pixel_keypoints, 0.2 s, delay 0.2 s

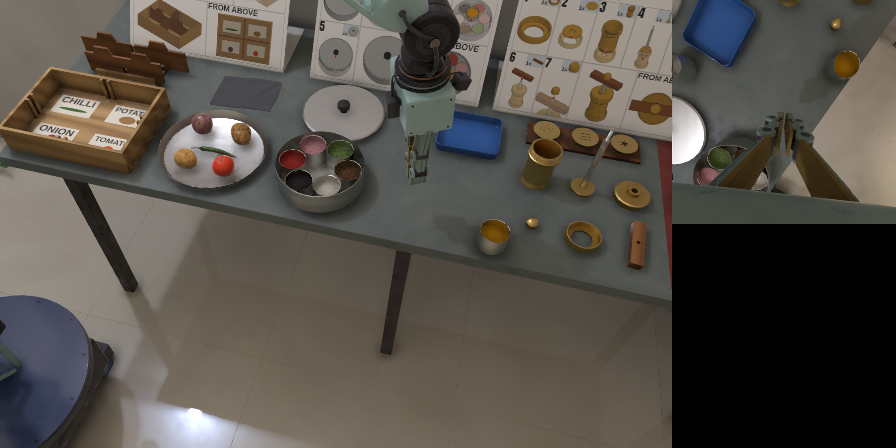R 157 -101 1139, 7 59 81, 18 79 -59, 4. Base. Camera 955, 1 -60 -80

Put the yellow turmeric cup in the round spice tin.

R626388471622443475625461471 B500500500
